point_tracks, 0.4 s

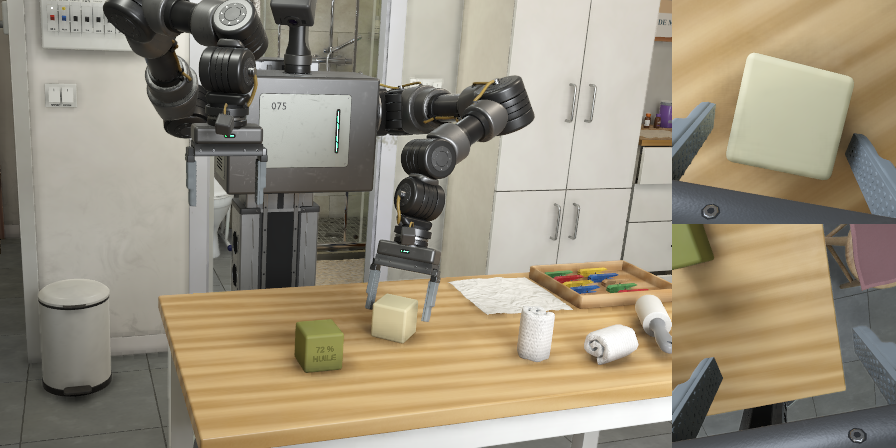R -183 -44 1295, -5 97 25, -95 3 -31, 100. L 115 157 1443, -20 98 -5, -90 -16 40, 100. Camera 1403, 5 -96 -26
0: (226.1, 124.3, 1.265)
1: (260.5, 195.6, 1.314)
2: (188.8, 197.3, 1.277)
10: (409.4, 244.4, 1.449)
11: (367.1, 301.5, 1.467)
12: (427.6, 314.7, 1.419)

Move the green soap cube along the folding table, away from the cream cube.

0: (262.6, 167.3, 1.281)
1: (298.1, 238.1, 1.315)
2: (227.5, 241.2, 1.277)
10: (418.2, 201.1, 1.452)
11: (375.9, 258.5, 1.470)
12: (436.6, 270.3, 1.423)
